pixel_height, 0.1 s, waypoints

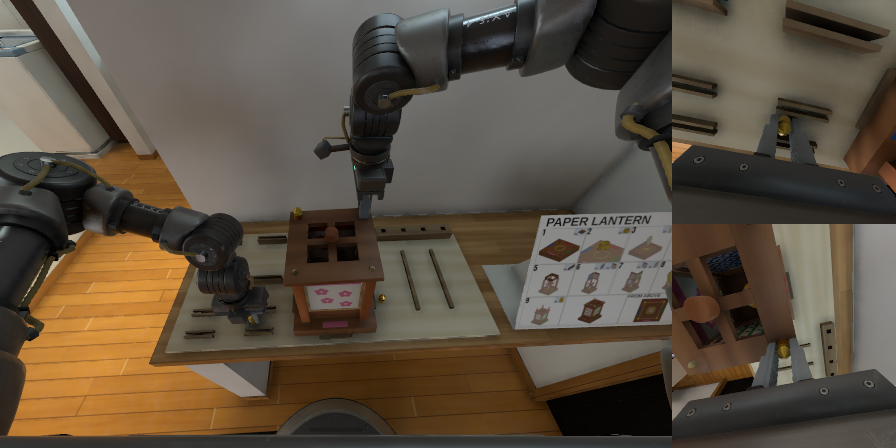R 57 376 385, 0 100 0, -4 0 100, 17. L -217 627 247, 0 100 0, 100 0 5, 17. Base. Head 0 48. Camera 656, 0 74 67, 100 1 0

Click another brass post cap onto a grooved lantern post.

R363208277500499500515 L251317029500499500483 B500500500 E499500
